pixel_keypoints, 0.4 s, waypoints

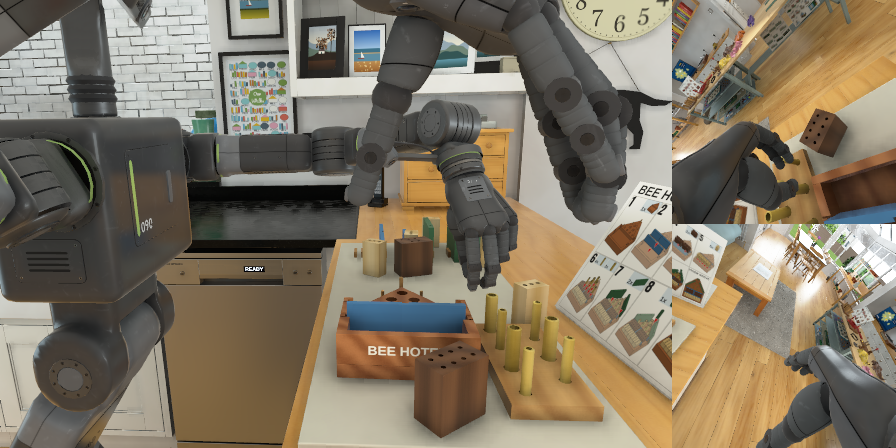R 71 -20 251, 2 97 23, 95 5 -29, 96, tips 15 -12 123, 21 106 124, 4 106 125, -13 107 122, -28 104 102. L 192 72 639, 14 93 33, -12 -32 94, 19, tips 15 -29 125, 24 -64 125, 6 -64 125, -10 -40 66, -22 -39 60. Base. Camera 404, -2 -97 -23

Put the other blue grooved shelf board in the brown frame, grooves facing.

R636111507525438505741446506 L628451517627561519639581514t500502500i500498501m500497501r500499500l500500500 B500500500
